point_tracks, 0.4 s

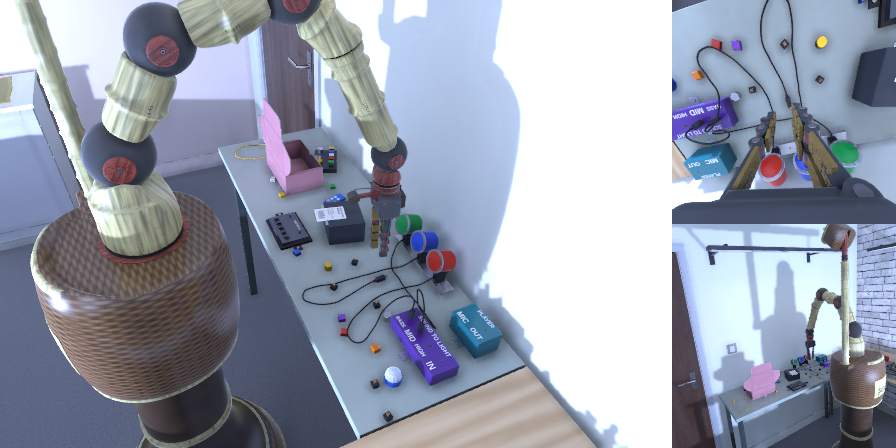R 118 56 1270, 0 78 63, -21 -62 76, 26. Base. Camera 992, 1 -77 -63
0: (383.4, 207.9, 1.194)
1: (382.9, 250.3, 1.253)
2: (377.9, 238.9, 1.287)
base: (0.000, 0.000, 0.000)

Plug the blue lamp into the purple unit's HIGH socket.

0: (372.7, 222.1, 1.226)
1: (380.6, 259.8, 1.292)
2: (372.1, 249.3, 1.324)
